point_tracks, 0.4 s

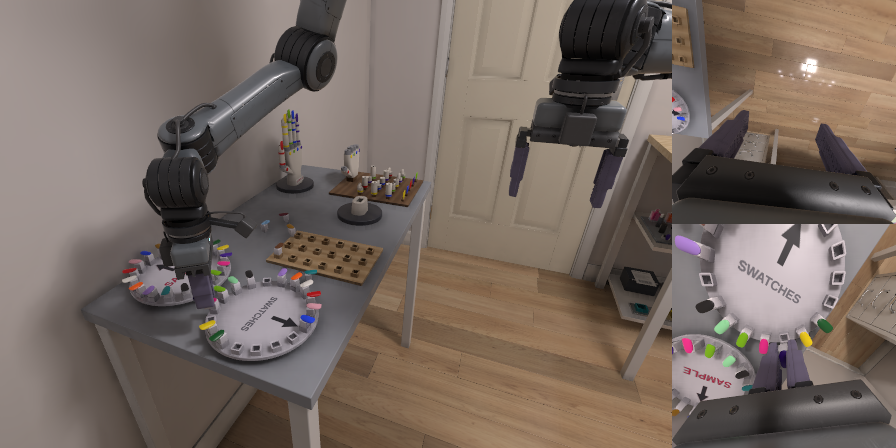R -223 123 629, 2 88 47, 24 46 -86, 13. L 312 -47 527, 2 88 47, 92 17 -36, 94. Base. Camera 477, -2 -88 -47
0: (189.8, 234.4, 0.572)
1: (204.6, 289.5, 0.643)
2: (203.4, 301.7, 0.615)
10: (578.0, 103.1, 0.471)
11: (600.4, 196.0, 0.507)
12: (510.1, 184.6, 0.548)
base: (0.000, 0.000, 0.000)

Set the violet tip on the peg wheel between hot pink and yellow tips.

0: (192.6, 244.2, 0.580)
1: (206.7, 299.9, 0.646)
2: (206.1, 307.4, 0.629)
10: (578.2, 103.3, 0.471)
11: (600.6, 196.1, 0.507)
12: (510.2, 184.8, 0.548)
